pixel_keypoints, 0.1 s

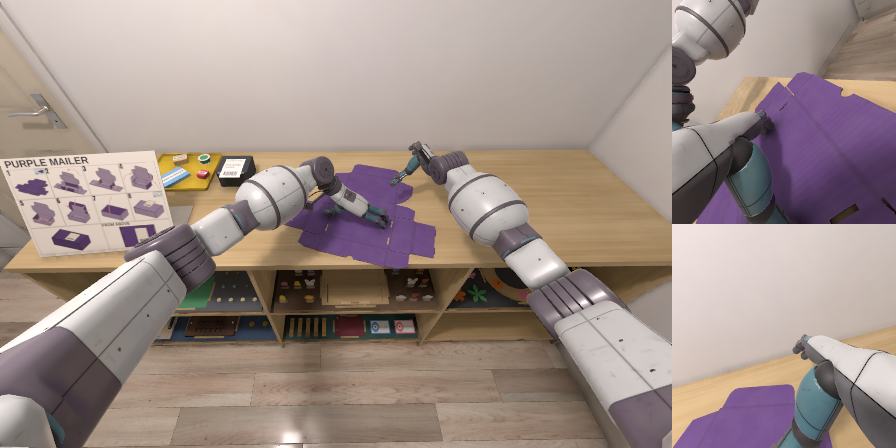R 237 -210 1003, -56 21 80, 48 -71 52, 119, tips 21 -45 130, 30 160 131, 6 160 132. L 65 -11 965, 8 45 89, -96 -21 20, 119, tips 20 45 129, 29 -162 129, 6 -160 132. Base. Head 0 48. Camera 708, 0 -67 -75

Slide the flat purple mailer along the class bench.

R589393501t500500500i500501500m500500500 L516471508499490507536502507t503498502i503506504m500499500 B500500500
